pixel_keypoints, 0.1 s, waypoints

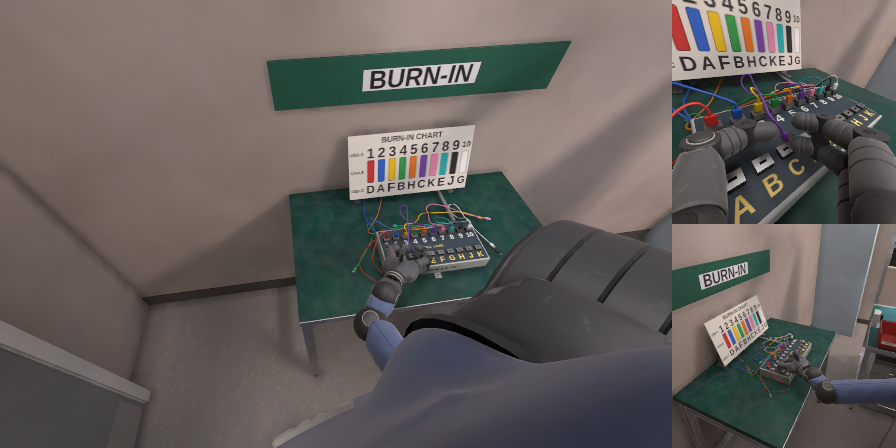R 264 84 1053, 49 -43 76, 87 32 -37, 14, tips 0 -19 159, 15 18 160, -15 17 160. Base. Head -35 50. Camera 952, 0 -64 -77

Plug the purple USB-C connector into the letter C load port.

R564564502569532504581539500t500500500i500501500m500500500 B500501500 E501500
